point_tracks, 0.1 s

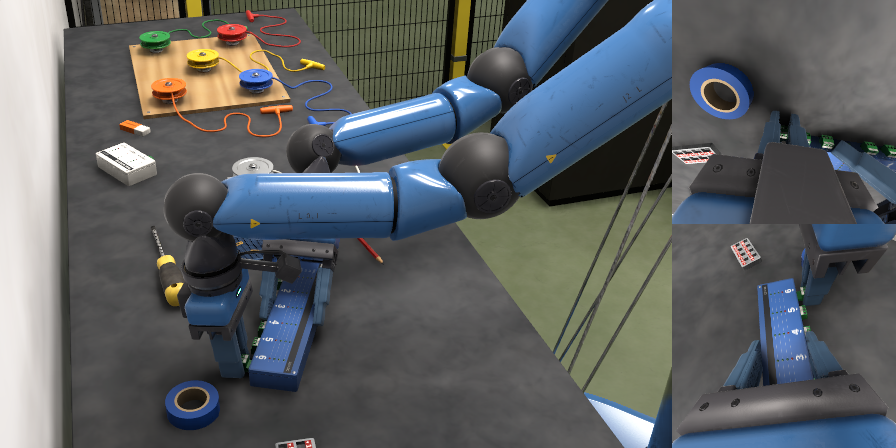R -57 118 1082, -12 97 -20, -99 -9 15, 60. L -126 171 1023, 11 85 52, 18 -53 83, 15. Base. Camera 1565, 0 -84 -54
0: (303.1, 223.7, 1.106)
1: (321.4, 315.6, 1.076)
2: (262.0, 309.2, 1.088)
10: (215.1, 282.1, 0.961)
11: (237.4, 351.0, 1.038)
12: (229.5, 369.7, 1.009)
base: (0.000, 0.000, 0.000)

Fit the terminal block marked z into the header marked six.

0: (303.4, 224.7, 1.107)
1: (316.8, 316.4, 1.077)
2: (264.9, 310.1, 1.088)
10: (217.6, 283.5, 0.961)
11: (238.4, 356.1, 1.031)
12: (233.9, 366.9, 1.015)
base: (0.000, 0.000, -0.001)
